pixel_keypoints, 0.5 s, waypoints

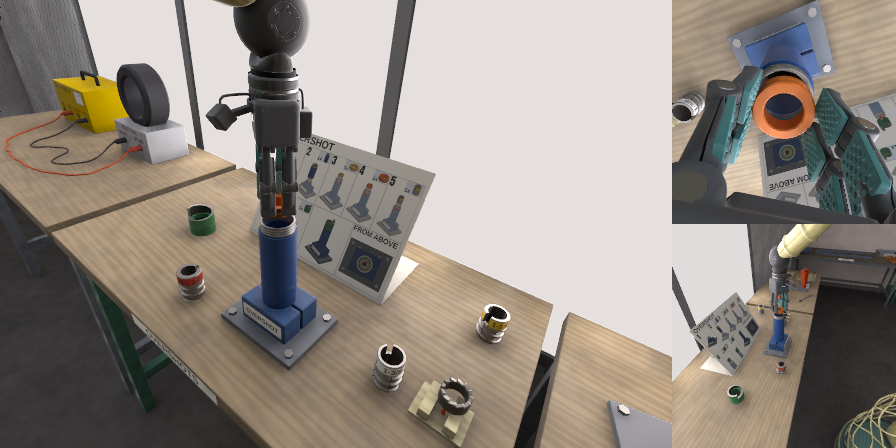R -91 -43 517, -8 84 53, -27 -53 80, 45. Camera 520, 7 -84 -53

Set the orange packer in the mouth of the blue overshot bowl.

R439339503442470512438446493
